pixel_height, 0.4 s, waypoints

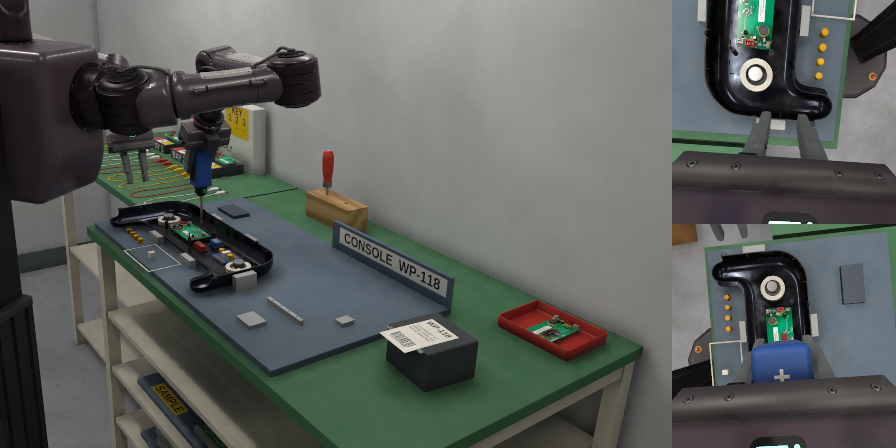R -313 462 1641, -25 91 33, 80 0 60, 42. L -491 533 1753, 21 94 -27, -80 0 -60, 30. Base. Camera 664, 1 34 94, 100 -4 0

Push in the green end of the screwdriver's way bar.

R197166200500500500490 L137177131 B500500500
